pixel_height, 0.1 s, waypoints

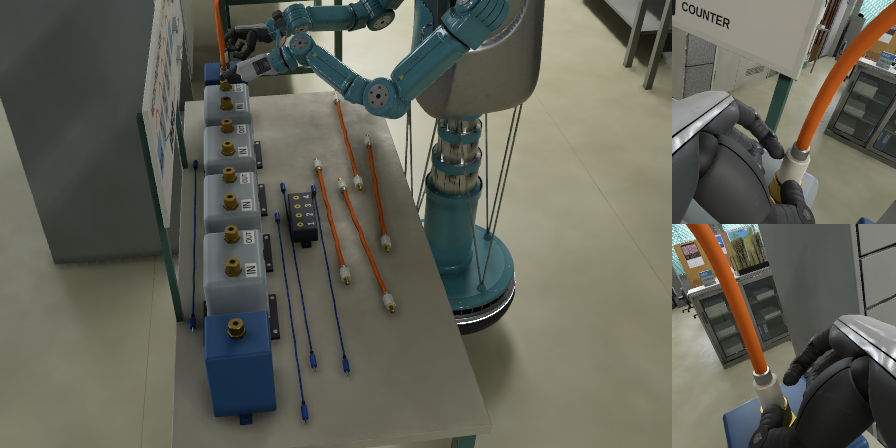R -311 995 1971, -56 52 -65, -79 -9 61, 14, tips 20 26 106, 17 67 108, 6 44 64. L -292 974 1825, -69 51 51, 61 4 79, 14, tips 18 -28 106, 18 -70 108, 6 -44 64. Base. Camera 1204, 0 63 78, 100 1 0

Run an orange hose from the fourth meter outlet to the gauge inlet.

R244051216500499500508t497495500i500505499m500499509 L246072237500500500508t499506501i499497499m500501509 B500500500
